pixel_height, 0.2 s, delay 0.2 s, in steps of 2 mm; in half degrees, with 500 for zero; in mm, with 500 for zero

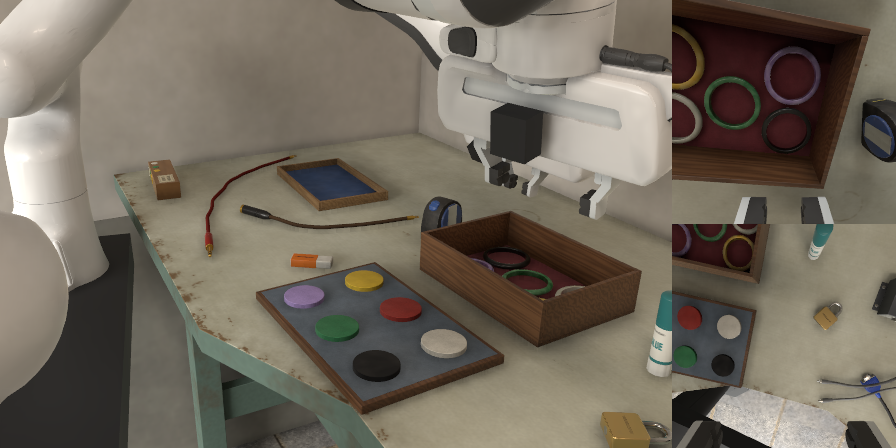R 175 194 548, 10 98 14, 66 4 -75, 80. L 257 317 906, -5 100 5, -61 -7 79, 22. Camera 1248, 0 39 92, 100 1 0

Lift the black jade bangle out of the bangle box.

R542184527 L532192460503510501497
